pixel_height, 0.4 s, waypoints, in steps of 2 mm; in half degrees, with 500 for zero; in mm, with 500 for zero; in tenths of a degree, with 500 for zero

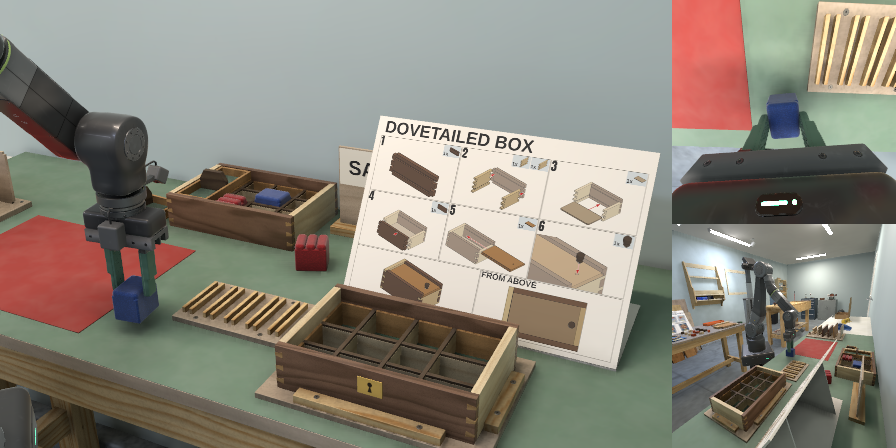R -315 595 1084, 0 100 0, 94 0 -34, 43. Base. Camera 1504, -1 42 91, 100 2 0

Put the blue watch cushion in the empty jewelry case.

R189274473500553499490 B500500500
